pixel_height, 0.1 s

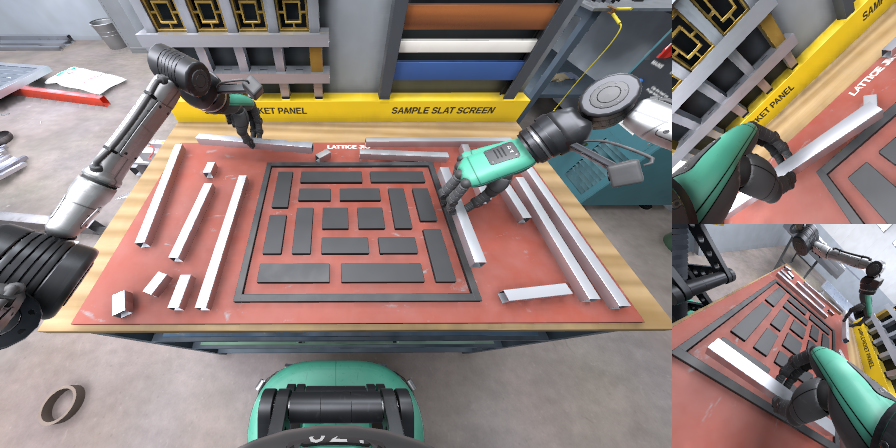R 247 351 276, 0 100 0, -100 0 0, 15, tips 15 32 124, 23 63 125, 6 62 126, -9 41 57, -21 41 52. L -207 349 486, 0 100 0, -15 0 -99, 16, tips 16 -33 123, 23 -63 125, 7 -63 125, -10 -41 57, -21 -40 52. Base. Head 0 41. Camera 427, 0 83 56, 100 0 0

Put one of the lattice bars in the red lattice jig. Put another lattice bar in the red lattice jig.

R437210072500500500485t501512496i499494498m500493497r499500500l500500500 L252145078499520500486t500491497i499505498m500505498r499499499l500499500 B500500500
